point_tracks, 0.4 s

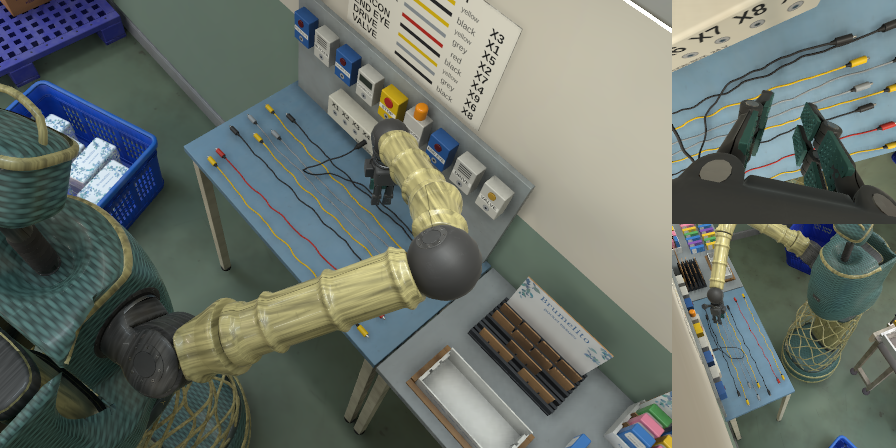R 115 -83 1498, -3 48 88, 5 88 -48, 36. Base. Camera 2272, 6 -49 -87
0: (384.3, 164.6, 1.393)
1: (378.5, 181.8, 1.511)
2: (380.4, 200.0, 1.485)
base: (0.000, 0.000, 0.000)

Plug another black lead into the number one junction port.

0: (422.4, 196.7, 1.370)
1: (419.2, 213.9, 1.487)
2: (409.0, 229.7, 1.462)
